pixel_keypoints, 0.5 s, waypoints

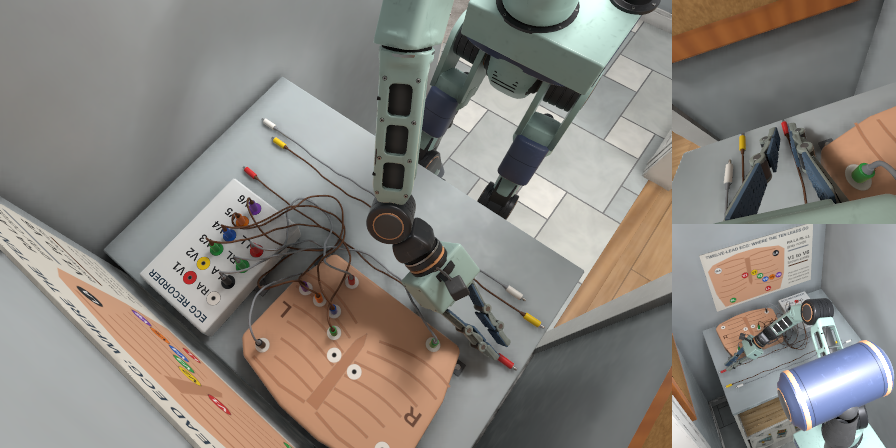R 255 192 760, 62 73 28, -69 68 -24, 18. Base. Camera 828, -5 -39 -92

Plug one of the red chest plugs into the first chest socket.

R622616515668678515655703515 B499500500
